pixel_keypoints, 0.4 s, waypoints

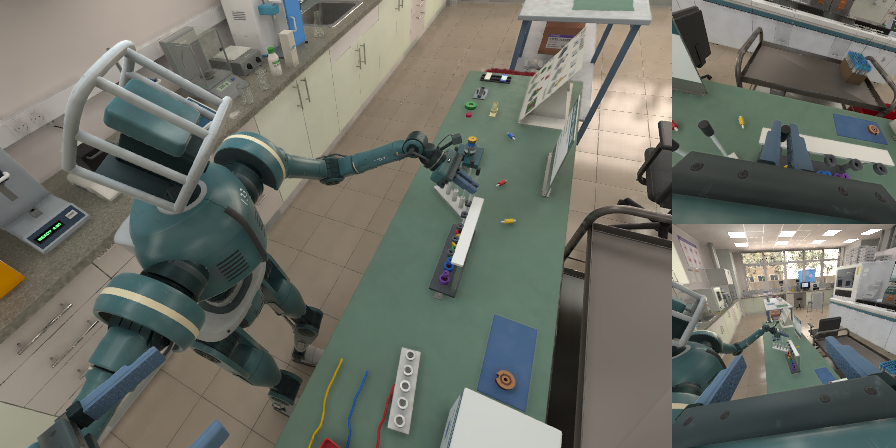R -150 163 310, 63 -57 53, 76 30 -58, 110. L 396 -106 948, 81 58 5, -47 71 -53, 10. Base. Camera 924, -12 -65 -75

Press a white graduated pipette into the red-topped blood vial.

R202904500 L602409504633449506635442501 B500500500
